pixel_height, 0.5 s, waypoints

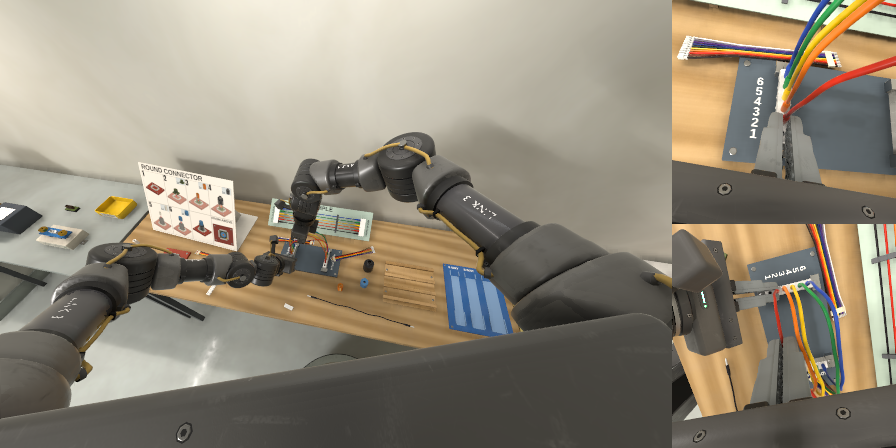R -121 655 421, -21 98 4, 19 0 98, 2. L -181 780 416, 17 76 63, 96 1 -27, 5. Base. Camera 830, 0 80 59, 100 0 0

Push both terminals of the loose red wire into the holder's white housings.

R300237176500499500518 L289256050499500500515 B500500500
